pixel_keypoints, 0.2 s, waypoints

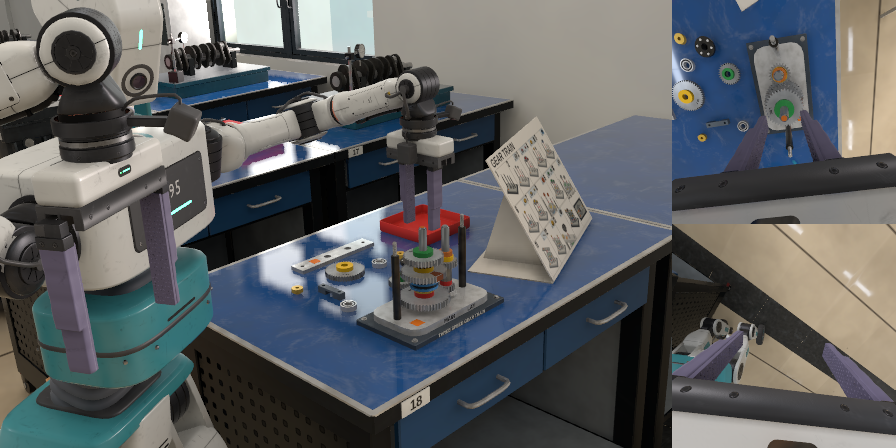R -198 94 753, 6 94 34, -34 34 -88, 128. L 164 -9 1518, 6 93 35, 67 22 -71, 52. Base. Camera 731, -6 -94 -34

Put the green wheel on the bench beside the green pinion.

R272468500 L583426507599521507571508506 B500500500
